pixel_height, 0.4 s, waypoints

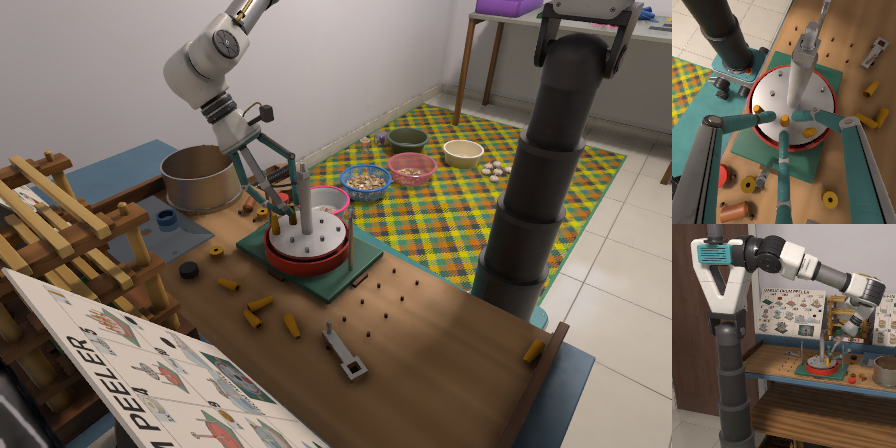R -100 463 669, 51 84 -19, -69 26 -67, 26, tips 0 -19 199, 17 10 199, -17 9 199. Base. Camera 567, -1 60 80, 100 2 0

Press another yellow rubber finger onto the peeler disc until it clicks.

R290197126526513555499t500500500i500500500m500500500 B500500500
